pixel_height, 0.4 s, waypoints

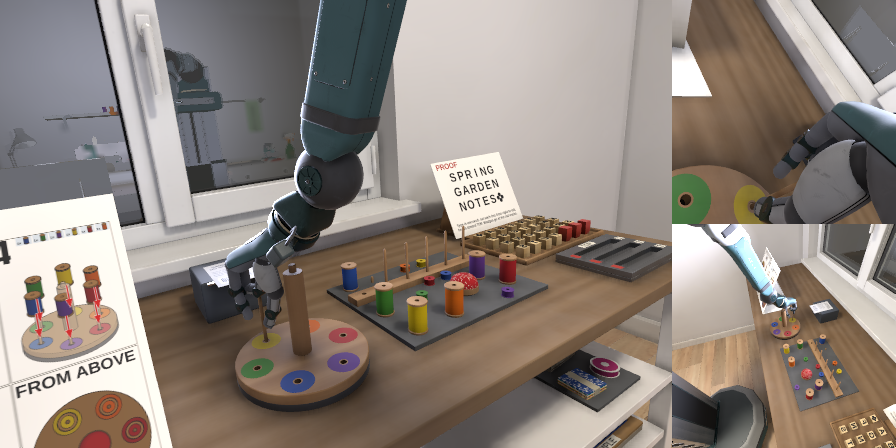R -131 254 499, -7 99 10, -86 -10 51, 12, tips 16 27 124, 15 66 126, 6 44 69. Base. Camera 323, -2 26 97, 100 9 0

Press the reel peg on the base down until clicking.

R254285109500500499496t500503500i500497500m500500503 B500500500
